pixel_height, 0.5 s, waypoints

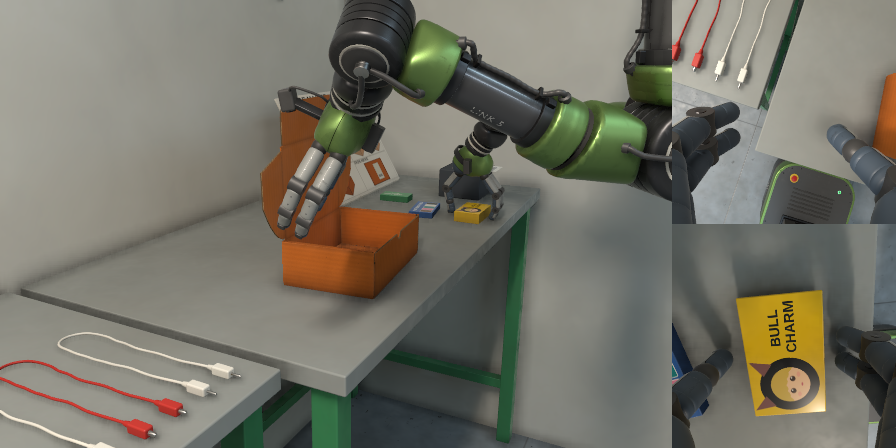R 313 366 1385, 8 99 14, 87 0 -49, 82, tips 0 -50 145, 12 49 146, -12 49 147. L -36 192 726, -41 90 14, 27 -3 96, 69, tips 0 44 145, 12 -43 147, -12 -43 147. Base. Camera 387, 0 28 96, 100 1 0

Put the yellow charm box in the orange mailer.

R472208021500500500457t500522500i500479500m500479500 L306209195500500500501t500501500i500500500m500500500 B500500500
